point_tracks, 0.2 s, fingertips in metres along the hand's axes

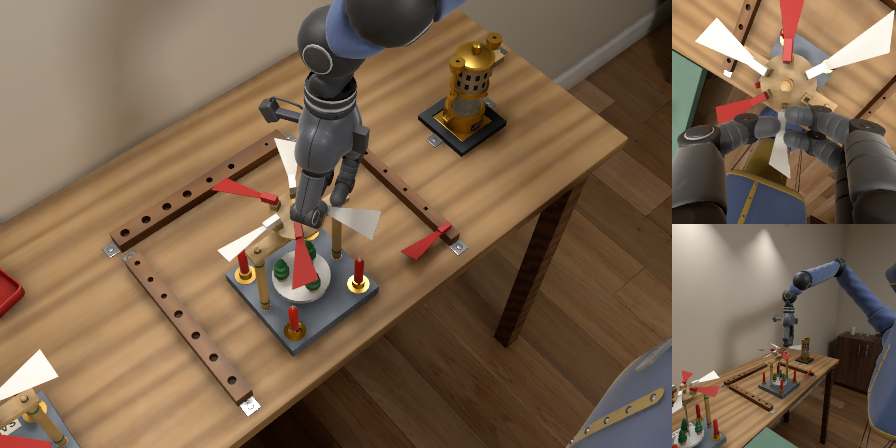R -17 -25 1064, -5 64 76, 39 -69 61, 3, tips 0 -15 159, 15 10 160, -15 10 160. Base. Camera 1972, 0 -55 -84
0: (326.5, 138.1, 0.972)
1: (318.8, 210.1, 1.057)
2: (325.8, 198.2, 1.071)
3 thumb: (0.000, -0.015, 0.159)
4 index: (0.015, 0.010, 0.160)
5 middle: (-0.015, 0.010, 0.160)
base: (0.000, 0.000, 0.000)

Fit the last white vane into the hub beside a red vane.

0: (326.3, 138.9, 0.974)
1: (319.0, 210.0, 1.060)
2: (325.2, 199.4, 1.072)
3 thumb: (0.000, -0.012, 0.158)
4 index: (0.015, 0.007, 0.158)
5 middle: (-0.015, 0.008, 0.159)
